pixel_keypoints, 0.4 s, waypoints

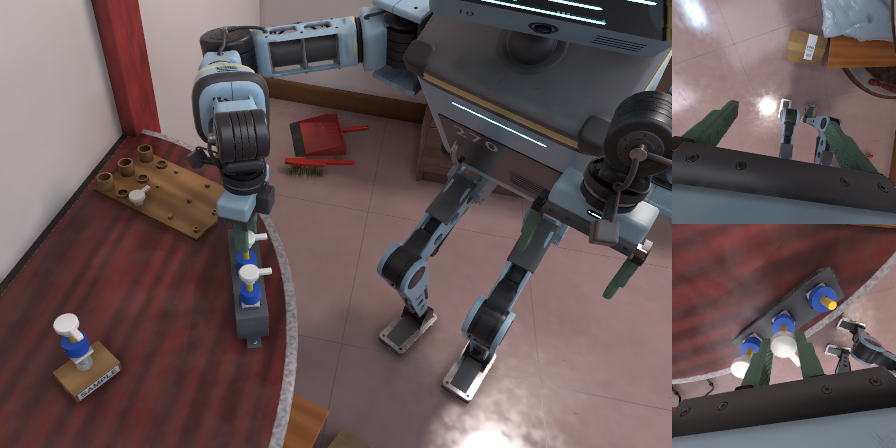R -151 22 899, -9 70 71, 21 -68 70, 30. L 305 52 707, -9 71 70, -77 -49 40, 110. Base. Camera 805, 9 -71 -70

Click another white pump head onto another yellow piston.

R408450515407540519414516509 L768457500 B500500500
